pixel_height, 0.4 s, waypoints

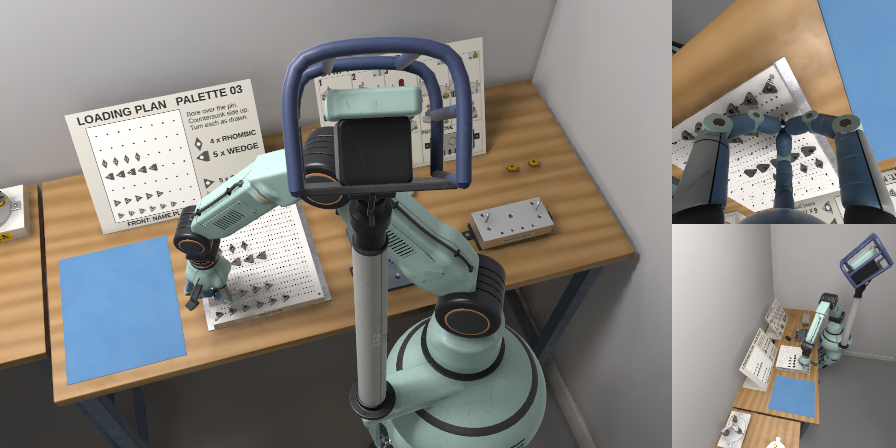R -272 1355 729, 0 100 0, -72 0 69, 7, tips 0 -13 132, 9 5 132, -10 6 132. Base. Camera 1409, 0 83 56, 100 1 0

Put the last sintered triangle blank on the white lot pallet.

R213296040500500501493t500504498i495498496m505497497 B500499500
